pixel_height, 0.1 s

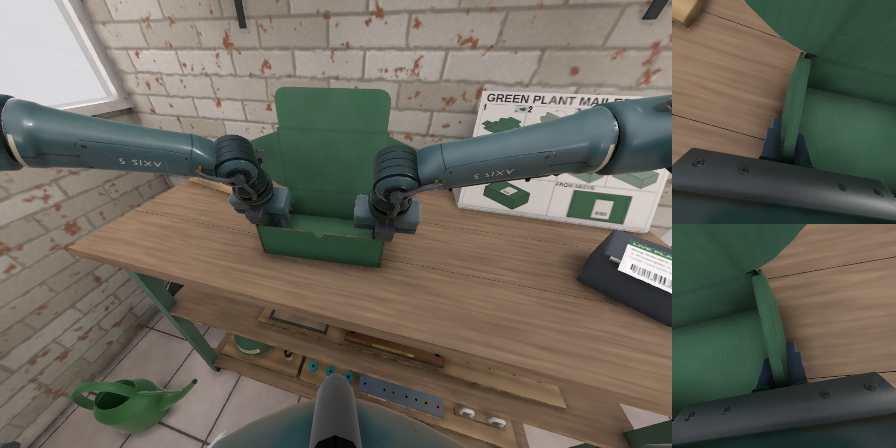R 98 325 372, 7 91 41, 98 0 -18, 10. L -138 324 419, 8 90 43, 98 1 -19, 9. Base. Head 0 38. Camera 350, 0 62 79, 100 0 0

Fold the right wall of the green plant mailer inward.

R370241024500517499499 L272218026500517501498 B500500500
